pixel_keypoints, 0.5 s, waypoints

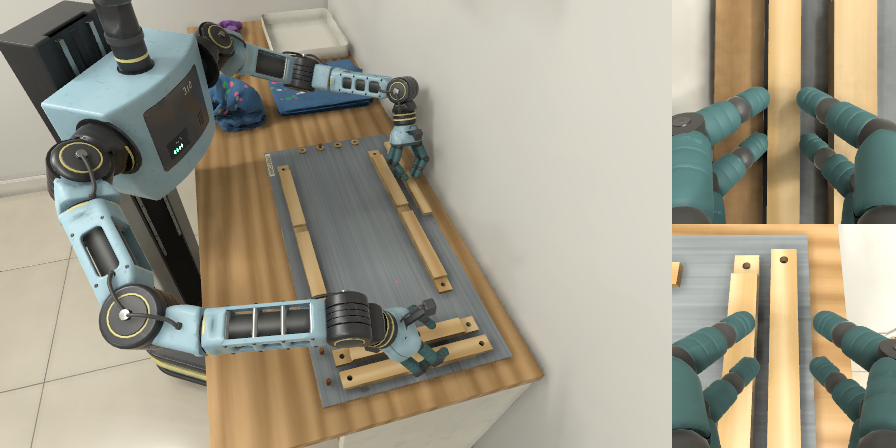R 166 214 747, 68 34 66, 26 72 -64, 37, tips 19 -27 131, 19 27 131, -19 27 131, -19 -26 131. L 200 -140 1143, 12 94 32, -97 19 -18, 17, tips 19 16 131, 19 -17 131, -19 -19 131, -19 19 131. Base. Camera 798, 1 -66 -75

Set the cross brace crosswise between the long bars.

R551658500583652502598699498t500500500i500500501m500500500r500500500 L568356497568422499574420496t500488495i500516493m500519492r500481492 B500500500
